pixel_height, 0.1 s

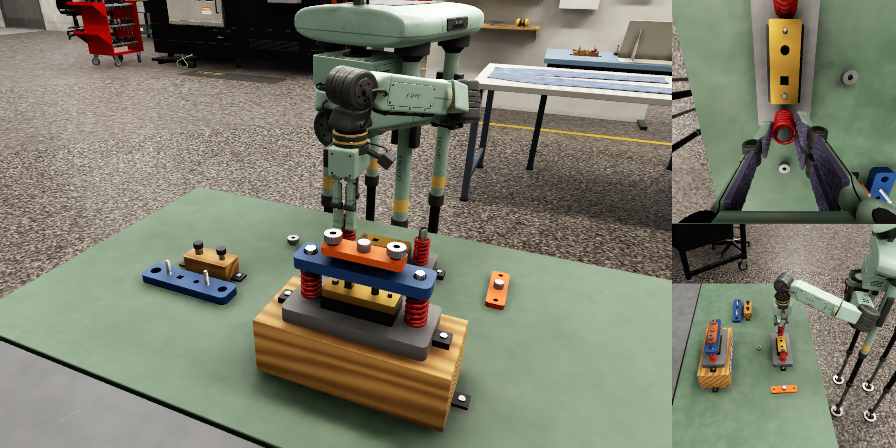R 28 415 841, 0 100 0, -39 0 -92, 28. Base. Camera 505, 0 46 89, 100 -1 0

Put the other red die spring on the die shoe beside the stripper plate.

R347222075500500500492 B500500500
